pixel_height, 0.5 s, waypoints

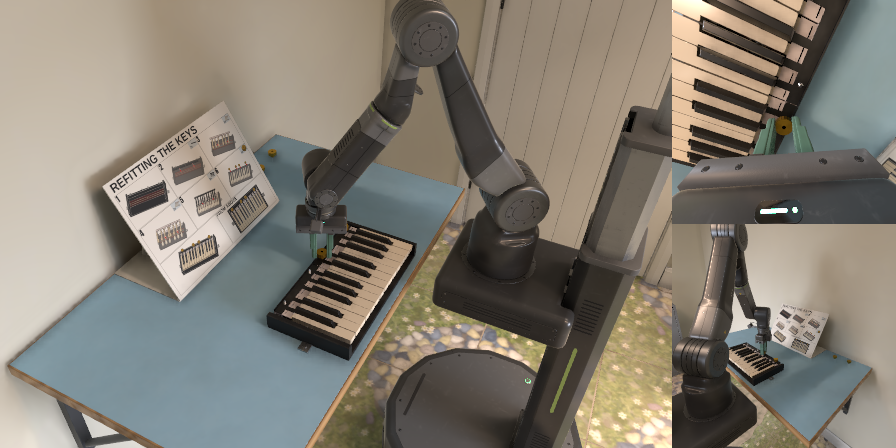R -23 946 1066, 0 100 0, -100 0 0, 22. Base. Camera 1004, 1 63 78, 100 -1 0

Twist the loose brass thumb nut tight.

R321251057500627500478 B500500500
